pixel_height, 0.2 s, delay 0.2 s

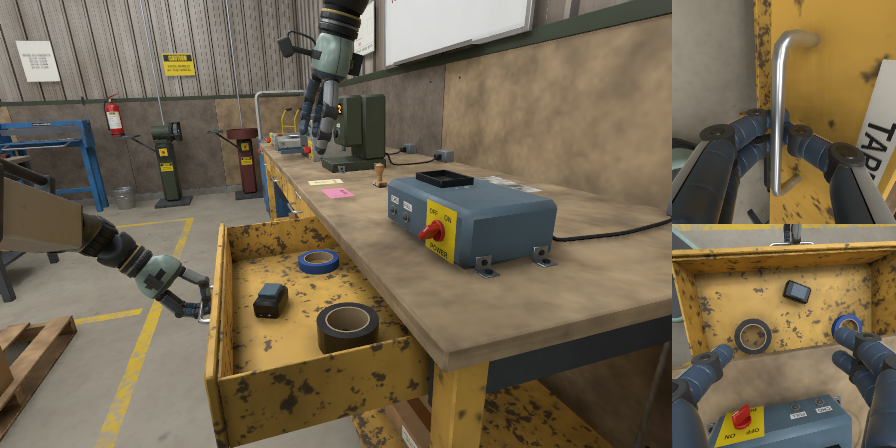R -35 41 596, -28 95 11, -21 -18 96, 90, tips 0 -55 146, 12 52 147, -12 52 147. L -280 377 636, 67 72 18, 69 -69 19, 0, tips 0 0 143, 12 -3 144, -12 -3 144. Camera 418, -1 32 95, 100 4 0

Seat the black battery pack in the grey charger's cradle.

R298176303502575501489t500507500i500493500m500493500 L206303043500500500500t500478484i500518490m500518490
